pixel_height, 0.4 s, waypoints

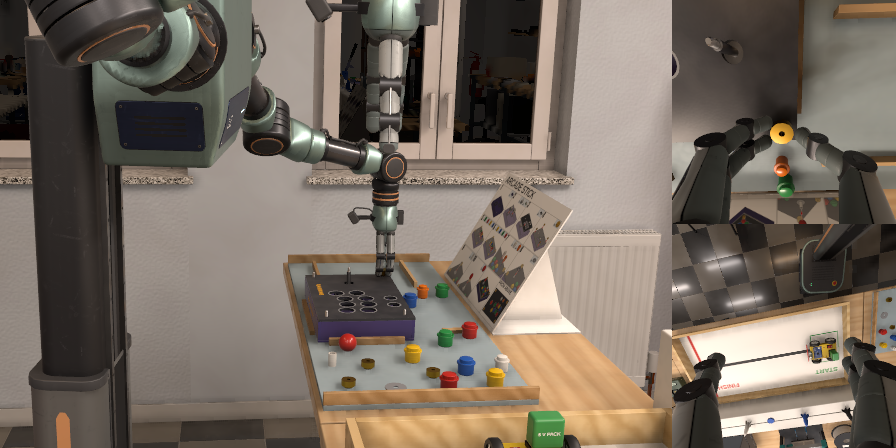R 53 115 906, 0 100 0, 2 0 100, 126, tips 0 -75 146, 12 74 147, -12 74 147. L 120 568 1963, 0 100 0, -4 0 100, 24, tips 0 20 144, 12 -21 146, -12 -20 146. Base. Camera 649, 1 23 97, 100 -2 0

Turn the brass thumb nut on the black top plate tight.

R385126534500500500500 L381267081500391500505t500503502i500498501m500498501 B500500500
